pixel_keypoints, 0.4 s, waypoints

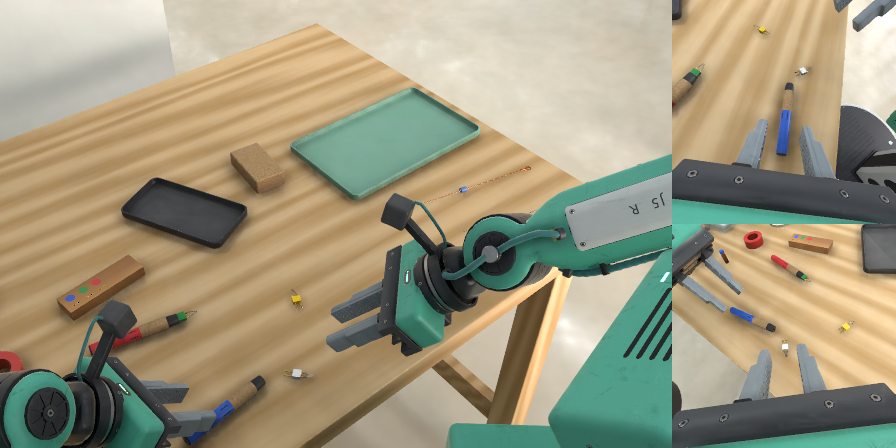R 7 111 780, -75 41 52, 13 -67 73, 30. L -155 193 755, 50 18 84, 71 47 -52, 38. Camera 706, 0 -73 -68

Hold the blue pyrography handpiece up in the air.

R593598501501684501506631501 L267784506371800506337752505
